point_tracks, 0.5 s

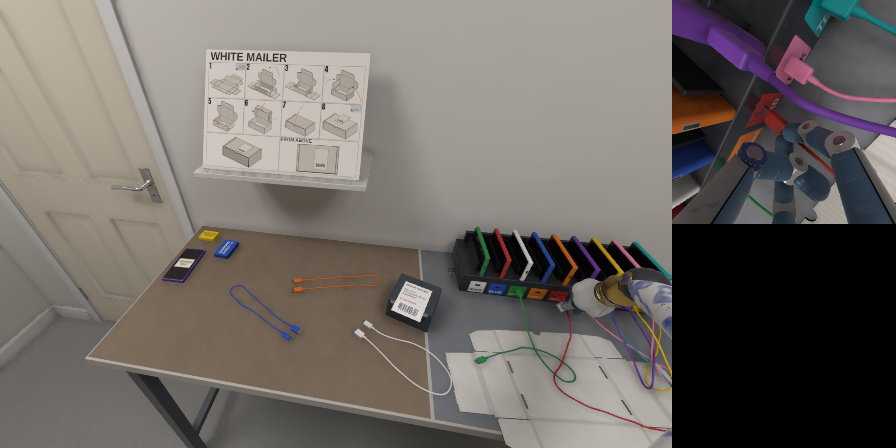R 640 219 835, 9 37 92, -14 92 -36, 13, tips 0 28 102, 6 4 145, -7 4 145. Base. Camera 721, 0 -80 -60
0: (596.9, 295.3, 0.725)
1: (565.1, 295.9, 0.841)
2: (566.7, 307.9, 0.829)
3: (0.000, 0.028, 0.102)
4: (0.006, 0.004, 0.145)
5: (-0.007, 0.004, 0.145)
base: (0.000, 0.000, 0.000)

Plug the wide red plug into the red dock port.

0: (596.0, 292.8, 0.729)
1: (564.8, 296.0, 0.843)
2: (565.8, 303.4, 0.836)
3: (0.000, 0.028, 0.099)
4: (0.001, 0.004, 0.142)
5: (-0.001, 0.002, 0.141)
